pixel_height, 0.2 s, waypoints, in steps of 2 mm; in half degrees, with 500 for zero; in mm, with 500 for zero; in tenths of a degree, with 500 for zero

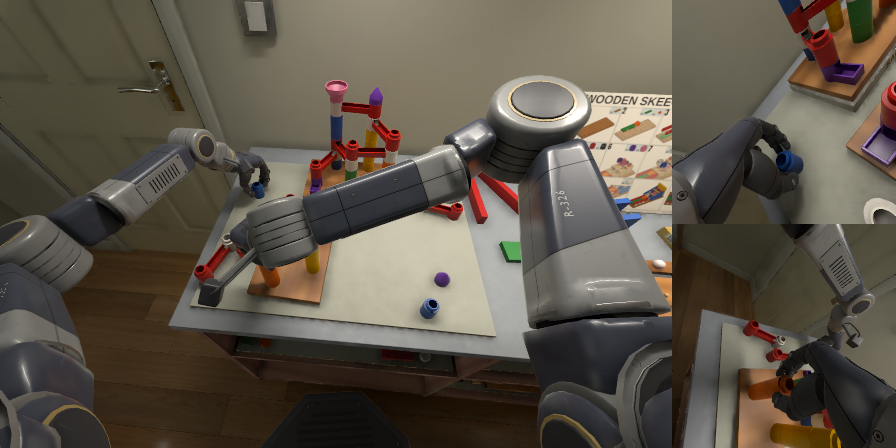R -139 454 272, 7 99 10, -75 -1 67, 23, tips 14 29 124, 23 65 125, 6 68 125, -10 43 56, -22 42 51. L -222 538 560, 0 100 0, -46 0 -89, 36, tips 16 -22 124, 23 -73 125, 6 -73 125, -10 -40 66, -21 -39 60. Base. Camera 1398, 0 78 62, 100 0 0

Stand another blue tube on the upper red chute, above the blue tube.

R264261468499500499485t504527489i498486495m500486495r500500500l500499500 L256186430500500500475t501484496i500509498m500508498r500500497l500500497 B500500500
